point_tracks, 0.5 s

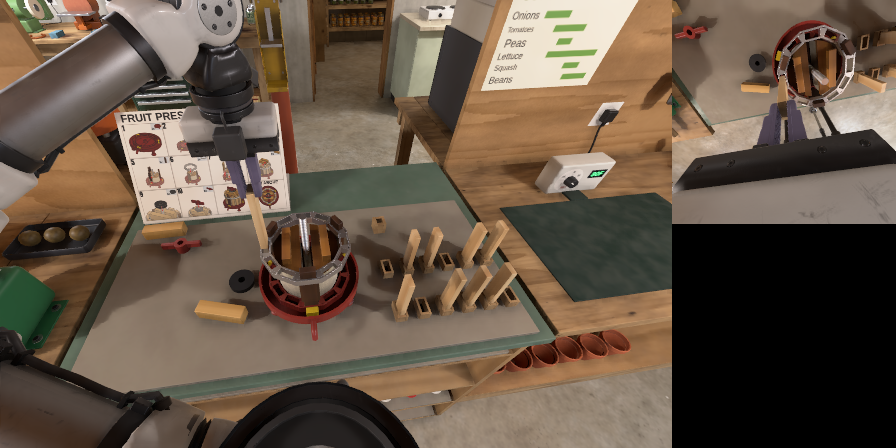R -132 -55 432, 0 70 72, 99 -10 10, 11. Base. Camera 1469, 0 -70 -72
0: (227.4, 110.2, 0.346)
1: (238.6, 188.1, 0.430)
2: (259.2, 186.3, 0.433)
base: (0.000, 0.000, 0.000)

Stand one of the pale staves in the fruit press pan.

0: (232.1, 126.1, 0.362)
1: (245.4, 198.2, 0.446)
2: (258.3, 197.0, 0.448)
